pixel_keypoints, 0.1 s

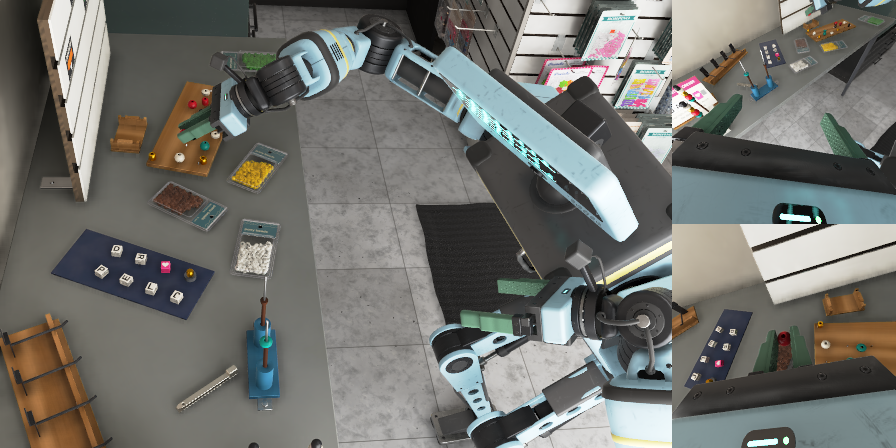R -276 -171 1338, -87 39 31, -8 -72 69, 18. L 209 105 985, -81 -3 59, 57 -29 77, 110. Base. Camera 1832, 11 -68 -72

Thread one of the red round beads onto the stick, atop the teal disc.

R412313466357367466357351463 L739627500 B500500500
